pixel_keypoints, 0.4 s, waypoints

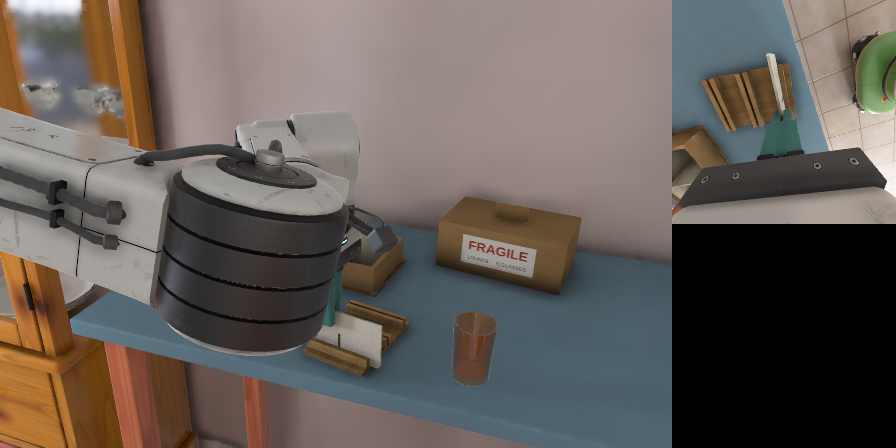R -12 115 738, 0 92 39, -52 34 -78, 2. Base. Camera 461, 0 -92 -39

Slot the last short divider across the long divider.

R489490492493613490486622495 B500500500
